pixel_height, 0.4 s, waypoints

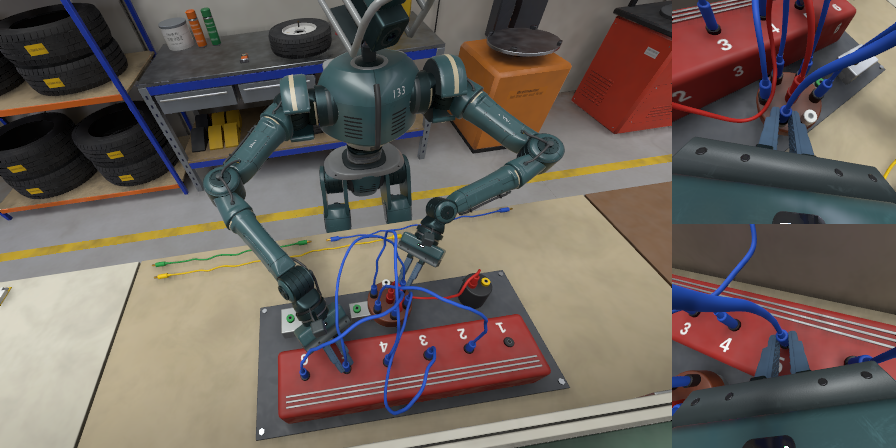R -36 705 195, 44 69 -57, -79 0 -61, 14. L 129 722 400, -46 66 -59, -79 0 62, 14. Base. Camera 832, -6 76 64, 100 8 0

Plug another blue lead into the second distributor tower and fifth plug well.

R343361127501500501515 L404280110502499500515 B500500500
